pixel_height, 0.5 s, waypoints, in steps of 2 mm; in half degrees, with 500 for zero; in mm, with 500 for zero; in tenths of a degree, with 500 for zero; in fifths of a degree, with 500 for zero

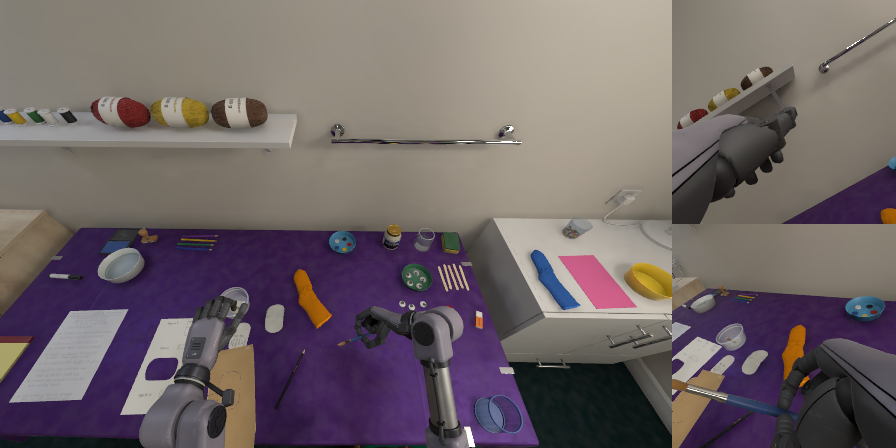R 65 699 185, -63 65 -43, -35 26 90, 0, tips 16 38 108, 22 55 109, 5 45 64, -12 43 57, -28 39 52. L -263 638 215, 10 75 65, 4 65 -76, 0, tips 64 -96 79, 24 -81 105, 5 -84 111, -14 -78 106, -33 -68 91. Base. Head -6 50. Camera 917, 0 77 64, 100 0 0

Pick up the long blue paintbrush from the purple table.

R338331109538476535500t500502499i500498498m500500500r500499500l500499501 L273308138496551478500t500500500i500499500m500500500r500500500l500500500 B500500500 E501500
